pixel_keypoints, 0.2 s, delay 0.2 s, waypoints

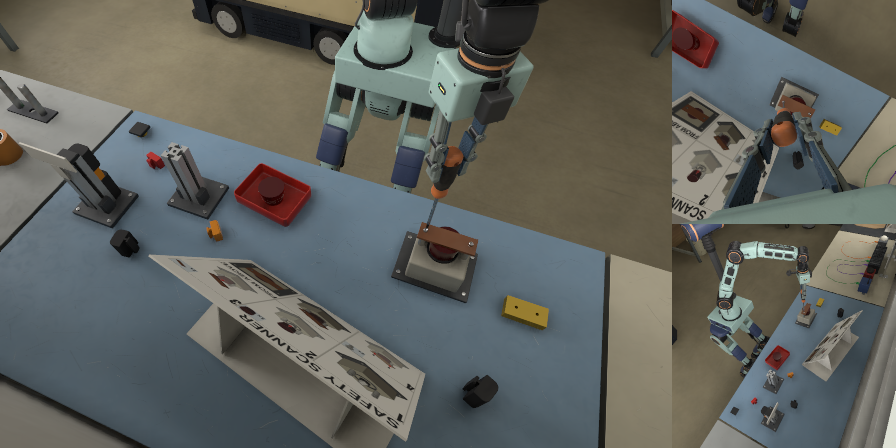R 171 -91 608, 0 54 84, 95 -27 17, 32. Base. Camera 1573, 0 -53 -84

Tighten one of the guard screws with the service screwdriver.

R630317498607418497611404500 B500500500
